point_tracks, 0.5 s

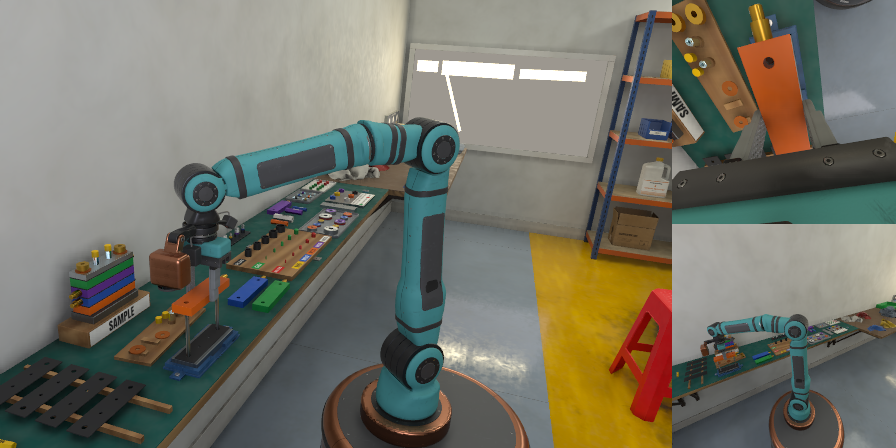R -277 141 1076, -6 94 32, 95 15 -27, 44. Base. Camera 1442, 6 -94 -32
0: (199.9, 236.9, 1.037)
1: (187.8, 288.2, 1.084)
2: (214.9, 294.0, 1.067)
base: (0.000, 0.000, 0.000)

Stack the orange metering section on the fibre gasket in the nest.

0: (200.4, 243.3, 1.041)
1: (190.4, 294.5, 1.087)
2: (213.1, 299.5, 1.073)
